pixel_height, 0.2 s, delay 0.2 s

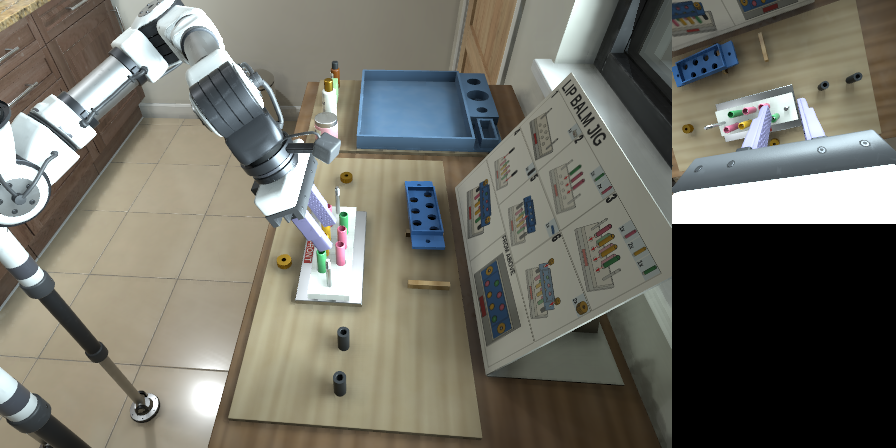R -28 443 435, 45 89 -5, -12 1 -99, 38. Camera 612, -2 70 71, 100 3 0

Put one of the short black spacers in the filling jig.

R338285140500515503500
